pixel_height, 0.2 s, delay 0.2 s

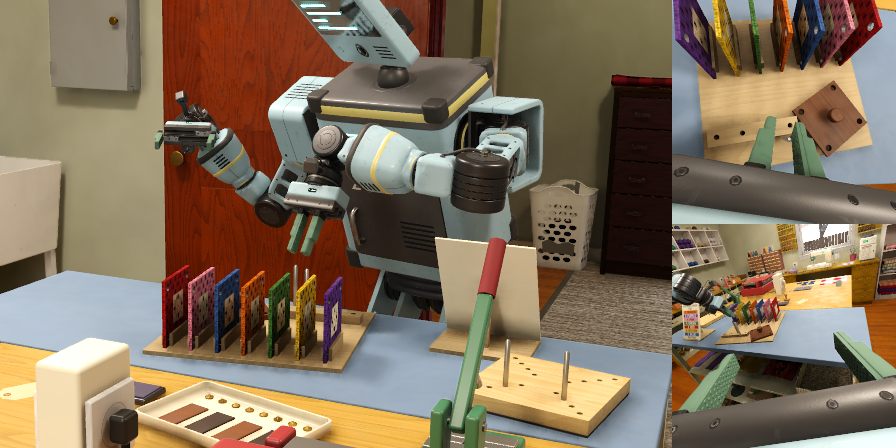R -353 288 2268, 3 17 -99, -100 -1 -3, 110. L -58 408 1748, -29 84 -46, -84 0 54, 20. Base. Camera 548, 0 20 98, 100 -2 0

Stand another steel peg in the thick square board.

R183144261 L295247136499497499500 B500500500
